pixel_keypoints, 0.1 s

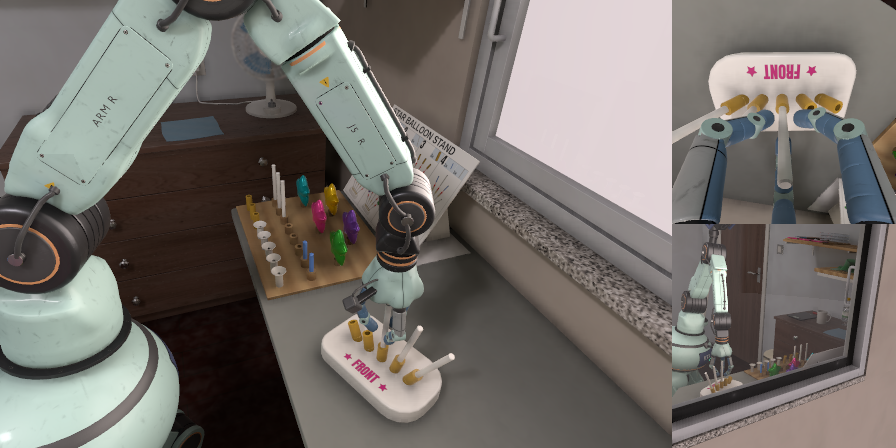R 83 175 713, -4 81 58, -22 -57 79, 24, tips 0 -20 147, 18 10 146, -18 10 146. Base. Camera 652, 3 -83 -56

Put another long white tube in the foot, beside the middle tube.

R557562487553660485544627491t500500500i501500500m499500500 B500500500
